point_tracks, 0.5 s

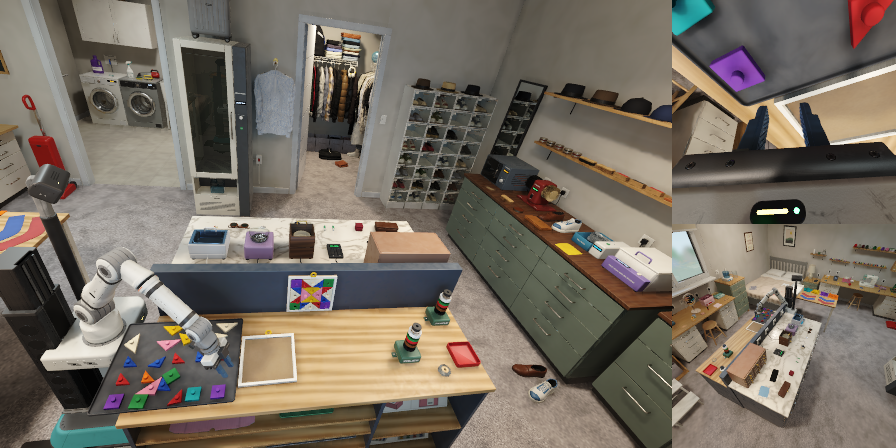R -429 574 1215, 31 85 42, 18 -49 85, 35. Base. Camera 1255, 13 -84 -53
0: (211.7, 347.7, 1.164)
1: (222.9, 374.8, 1.191)
2: (229.6, 362.3, 1.238)
base: (0.000, 0.000, 0.000)

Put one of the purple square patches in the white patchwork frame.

0: (200.1, 362.2, 1.145)
1: (212.0, 390.7, 1.162)
2: (220.6, 380.1, 1.199)
